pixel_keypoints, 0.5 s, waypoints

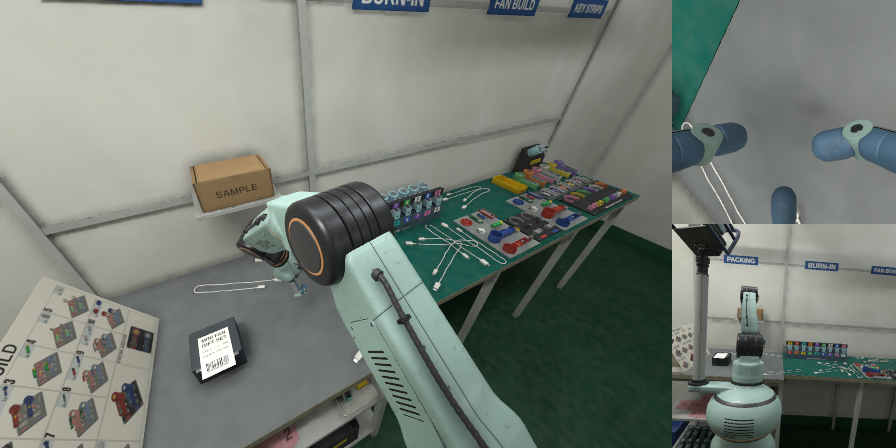R -97 167 801, 34 53 78, -75 65 -11, 46, tips 0 -36 138, 25 14 133, -25 14 133. Base. Camera 731, 0 -81 -59

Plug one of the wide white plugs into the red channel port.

R456553517479567516470583516t500506495i497498500m503499500
